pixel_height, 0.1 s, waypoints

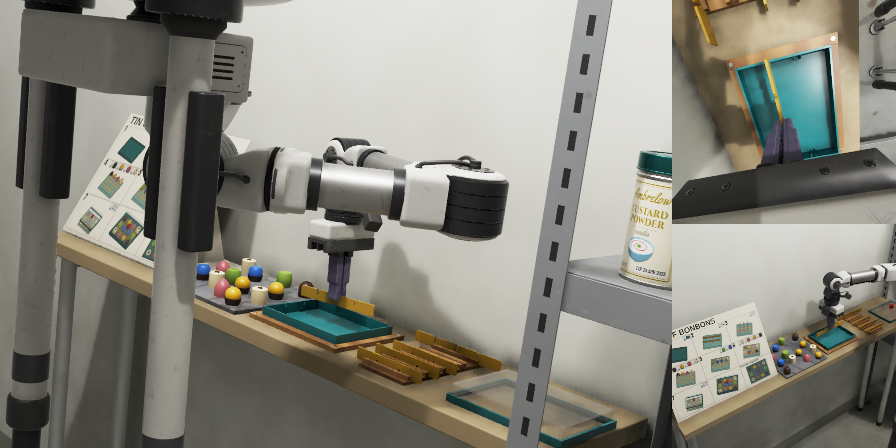R 48 379 1526, 4 100 -4, -71 0 -71, 2. Camera 440, 2 17 99, 99 -12 0

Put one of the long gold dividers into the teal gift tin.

R335293058500500500498
